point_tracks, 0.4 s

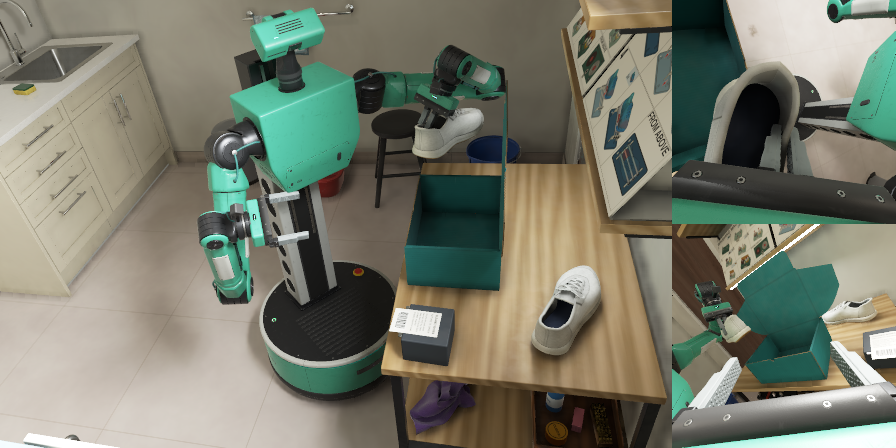R -90 -22 1377, 97 -18 13, 22 81 -54, 110. L 245 -265 1613, -35 81 46, -76 -54 37, 8. Base. Camera 1116, -13 -78 -61
0: (248.9, 222.9, 1.361)
1: (293.1, 193.2, 1.412)
2: (303.1, 236.1, 1.342)
10: (439.2, 91.1, 1.557)
11: (416.9, 127.6, 1.618)
12: (425.0, 132.3, 1.608)
base: (0.000, 0.000, 0.000)

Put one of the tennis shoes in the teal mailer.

0: (248.5, 223.2, 1.361)
1: (292.6, 193.5, 1.412)
2: (302.7, 236.3, 1.342)
10: (438.7, 90.8, 1.556)
11: (417.7, 128.0, 1.616)
12: (423.6, 131.4, 1.608)
base: (0.089, -0.090, 0.137)
